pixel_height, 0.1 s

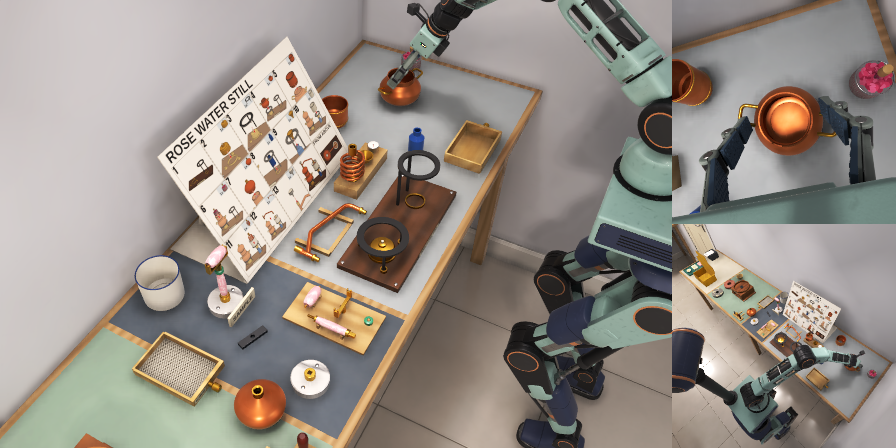R 165 1082 1559, -42 88 23, 47 0 88, 100. Base. Camera 1167, -1 74 68, 100 1 0

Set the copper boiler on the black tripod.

R400072086501500500500 B500500500
